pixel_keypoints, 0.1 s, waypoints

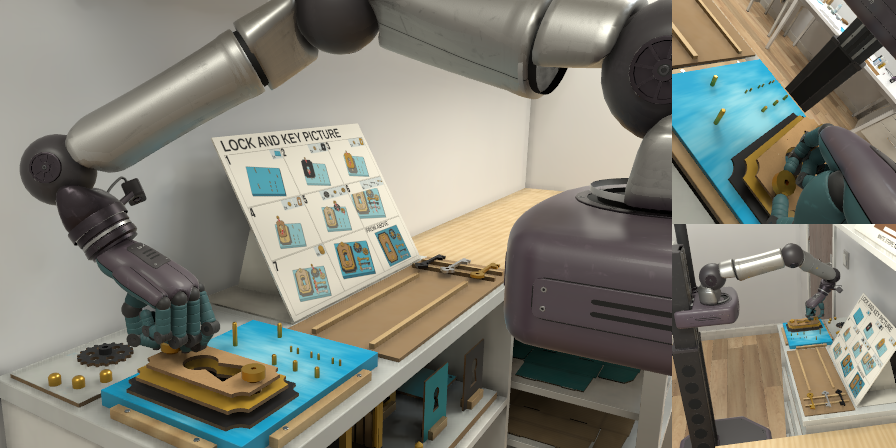R -185 147 721, -1 98 21, 97 5 -22, 13, tips 17 26 106, 18 64 108, 7 44 74, -10 40 66, -21 39 60. Base. Camera 346, 0 -98 -22

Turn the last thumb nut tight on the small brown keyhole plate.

R331539499328692498344694502t501505498i501495497m500500497r500500497l501500497 B500500500
